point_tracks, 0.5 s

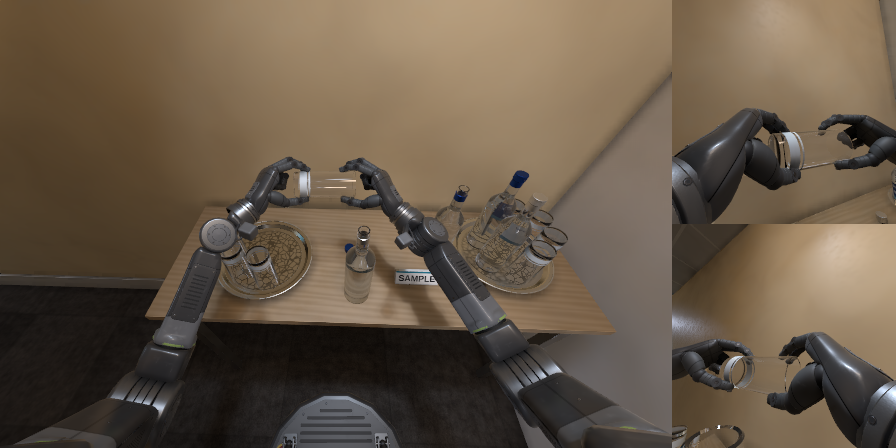R 24 -96 607, -88 -15 46, 1 -96 -29, 56, tips 15 10 125, 24 82 126, 7 82 125, -10 43 56, -22 42 51. L -78 -96 603, 78 -10 62, 1 99 14, 53, tips 15 -12 125, 25 -79 125, 7 -80 125, -10 -40 59, -21 -40 53. Base. Head 0 47. Camera 699, 0 -67 -74
0: (394.0, 187.5, 0.552)
1: (344.8, 198.8, 0.618)
2: (345.4, 167.1, 0.596)
3: (0.015, 0.010, 0.125)
4: (0.024, 0.082, 0.126)
5: (0.007, 0.082, 0.125)
6: (-0.010, 0.043, 0.056)
7: (-0.022, 0.042, 0.051)
10: (253.4, 182.8, 0.529)
11: (302.9, 198.2, 0.608)
12: (302.0, 167.3, 0.598)
13: (0.015, -0.012, 0.125)
14: (0.025, -0.079, 0.125)
15: (0.007, -0.080, 0.125)
16: (-0.010, -0.040, 0.059)
17: (-0.021, -0.040, 0.053)
base: (0.000, 0.000, 0.000)
head: (-0.001, 0.821)

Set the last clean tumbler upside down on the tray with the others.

0: (394.0, 187.4, 0.552)
1: (344.7, 200.4, 0.619)
2: (345.4, 165.4, 0.595)
3: (0.015, 0.006, 0.124)
4: (0.024, 0.085, 0.126)
5: (0.007, 0.086, 0.125)
6: (-0.011, 0.042, 0.056)
7: (-0.021, 0.041, 0.052)
10: (253.5, 182.8, 0.528)
11: (303.0, 195.1, 0.607)
12: (302.2, 170.4, 0.598)
13: (0.019, -0.059, 0.108)
14: (0.022, -0.054, 0.120)
15: (0.006, -0.054, 0.117)
16: (-0.010, -0.041, 0.057)
17: (-0.021, -0.042, 0.051)
head: (0.000, 0.820)
